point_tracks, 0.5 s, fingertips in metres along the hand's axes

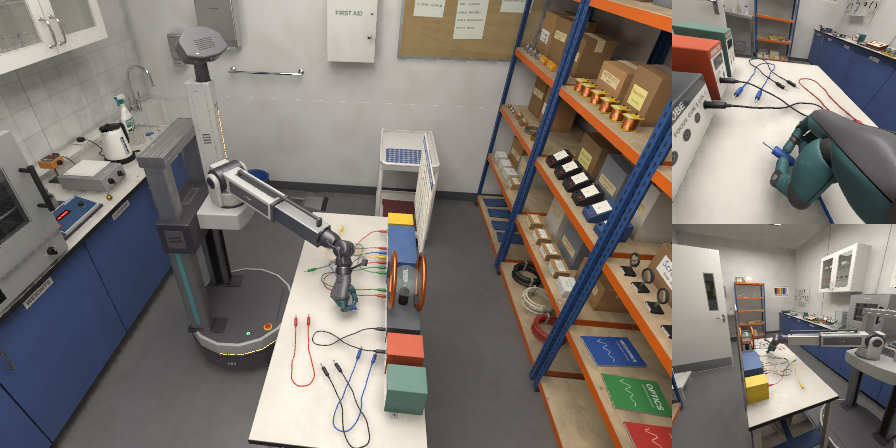R 62 323 1477, 41 84 35, -54 53 -65, 0, tips 18 37 104, 19 58 104, 7 33 71, -8 29 65, -18 31 58. Base. Camera 1152, 1 -81 -59
0: (338.6, 283.1, 1.435)
1: (352.8, 306.4, 1.483)
2: (350.0, 310.0, 1.470)
3 thumb: (0.018, 0.037, 0.104)
4 index: (0.019, 0.058, 0.104)
5 middle: (0.007, 0.033, 0.071)
6 ring: (-0.008, 0.029, 0.065)
7 little: (-0.018, 0.031, 0.058)
base: (0.000, 0.000, 0.000)

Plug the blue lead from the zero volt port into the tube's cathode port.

0: (338.4, 286.0, 1.452)
1: (352.2, 309.6, 1.497)
2: (349.4, 313.0, 1.484)
3 thumb: (0.018, 0.040, 0.103)
4 index: (0.019, 0.055, 0.103)
5 middle: (0.007, 0.033, 0.074)
6 ring: (-0.009, 0.029, 0.065)
7 little: (-0.016, 0.031, 0.060)
